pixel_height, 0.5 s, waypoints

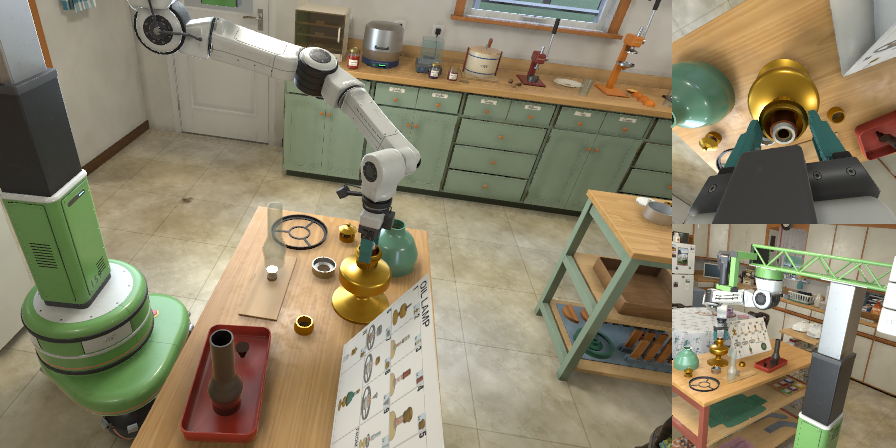R 142 651 860, 1 100 0, -32 1 -95, 68. Base. Camera 840, 5 56 83, 100 -9 0

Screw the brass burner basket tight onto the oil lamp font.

R368247189500374500500 B500500500
